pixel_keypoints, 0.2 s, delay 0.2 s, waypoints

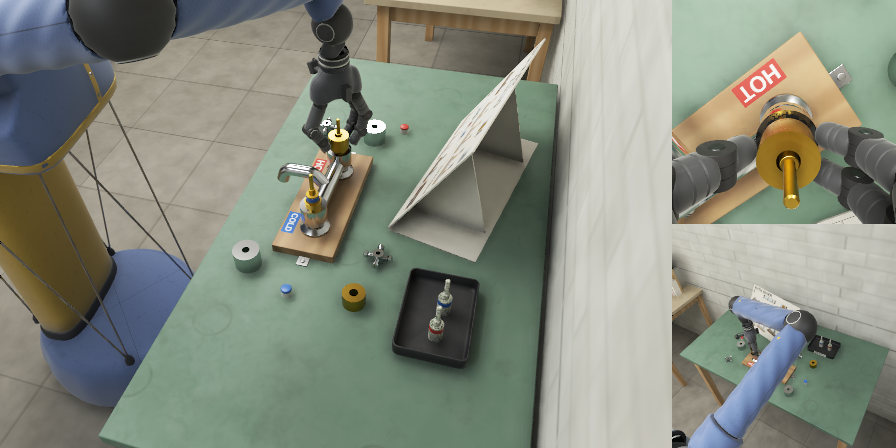R 4 -183 1258, 4 69 72, 83 -42 36, 42, tips 0 -32 176, 15 32 178, -15 32 178. Base. Camera 894, -3 -69 -72

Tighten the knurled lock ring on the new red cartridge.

R499299498498386488505357507t500497501i500501500m500502500 B500501500
